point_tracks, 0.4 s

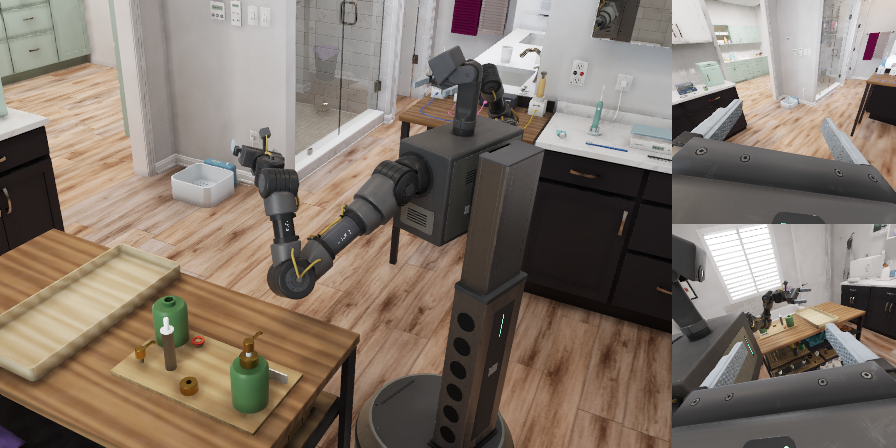R 305 -436 2083, -72 37 -59, -70 -36 62, 110. L -230 -213 1831, -29 -40 87, 91 17 38, 110. Base. Camera 1078, 4 -88 -48
0: (452.5, 78.7, 2.154)
1: (445.9, 92.3, 2.043)
2: (414.1, 82.9, 2.124)
10: (261.8, 161.2, 1.727)
11: (275.3, 152.6, 1.856)
12: (231.3, 142.8, 1.806)
base: (0.000, 0.000, 0.000)

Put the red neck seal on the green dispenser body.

0: (452.9, 78.7, 2.152)
1: (446.2, 92.4, 2.041)
2: (414.5, 82.8, 2.121)
10: (261.9, 161.5, 1.725)
11: (275.4, 152.8, 1.854)
12: (231.4, 143.0, 1.804)
base: (0.123, 0.011, 0.184)
